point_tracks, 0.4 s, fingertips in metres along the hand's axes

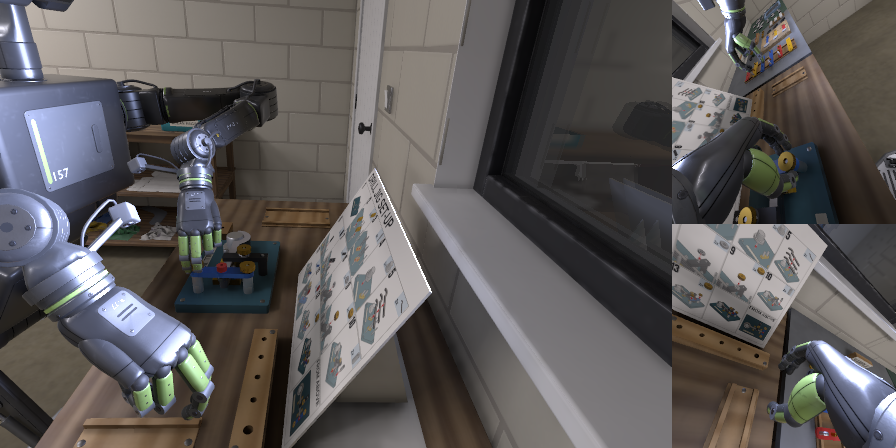R -188 189 407, -6 90 43, 98 15 -16, 50, tips 15 14 124, 24 79 125, 6 79 125, -10 41 66, -21 39 59. L -278 72 719, -7 90 43, -31 -43 85, 31, tips 15 -24 124, 24 -70 125, 6 -70 125, -10 -41 65, -22 -40 58. Base. Camera 478, 6 -90 -43
0: (147.9, 306.5, 0.356)
1: (136.1, 387.0, 0.413)
2: (193.6, 401.1, 0.401)
3 thumb: (0.015, 0.014, 0.124)
4 index: (0.024, 0.079, 0.125)
5 middle: (0.006, 0.079, 0.125)
6 ring: (-0.010, 0.041, 0.066)
7 little: (-0.021, 0.039, 0.059)
10: (186.3, 203.1, 0.668)
11: (193.0, 253.2, 0.741)
12: (192.4, 266.7, 0.698)
13 thumb: (0.015, -0.024, 0.124)
14 index: (0.024, -0.070, 0.125)
15 middle: (0.006, -0.070, 0.125)
16 ring: (-0.010, -0.041, 0.065)
17 little: (-0.022, -0.040, 0.058)
base: (0.000, 0.000, 0.000)

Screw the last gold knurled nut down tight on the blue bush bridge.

0: (147.5, 307.5, 0.355)
1: (135.7, 387.9, 0.412)
2: (193.2, 402.1, 0.401)
3 thumb: (0.015, 0.013, 0.124)
5 middle: (0.006, 0.080, 0.125)
6 ring: (-0.010, 0.040, 0.065)
10: (186.0, 203.2, 0.667)
11: (183.2, 256.9, 0.726)
12: (202.7, 263.9, 0.708)
15 middle: (0.006, -0.069, 0.125)
17 little: (-0.021, -0.039, 0.059)
